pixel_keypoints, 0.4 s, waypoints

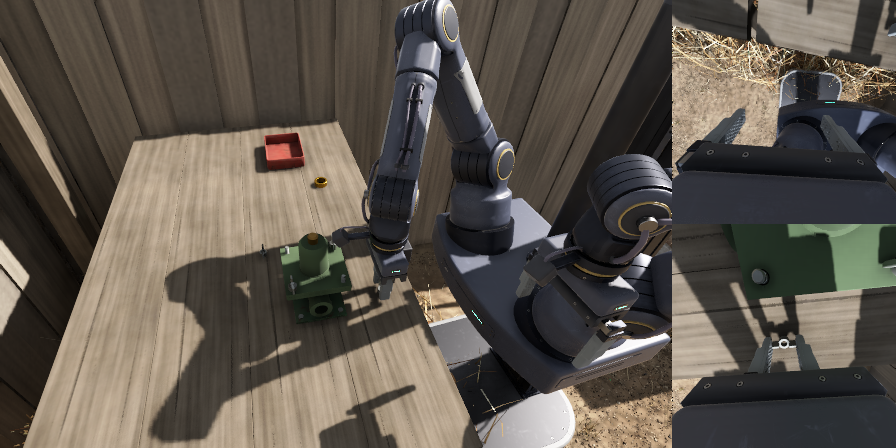R 92 125 788, -1 75 66, -20 -65 73, 33. L 306 138 552, 0 75 66, -29 -64 72, 110. Base. Camera 641, 0 -75 -66

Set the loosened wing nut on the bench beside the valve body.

R549533508546605514541584500 L750558501685592500747705500 B500500500
